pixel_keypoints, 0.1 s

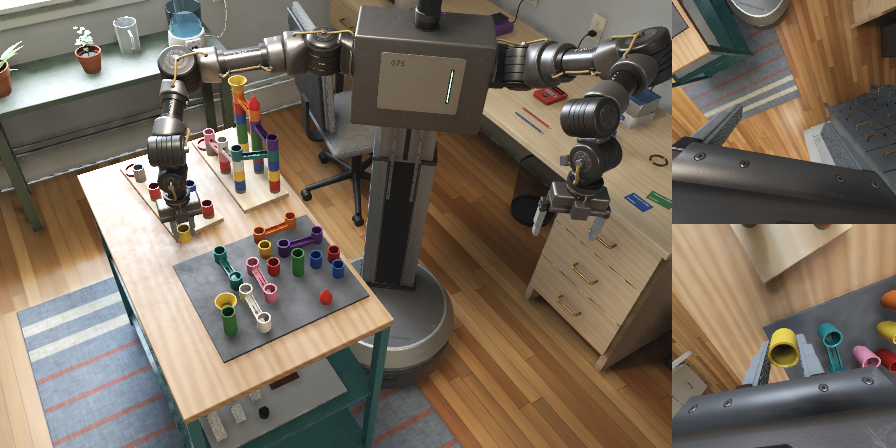R -422 23 1714, -3 71 70, 93 -24 29, 35. L 497 17 1342, -3 71 70, 99 10 -6, 110. Base. Camera 1368, 3 -70 -71

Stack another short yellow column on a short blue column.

R335440517334491517350484516 L743449500756515500696506500 B500500500
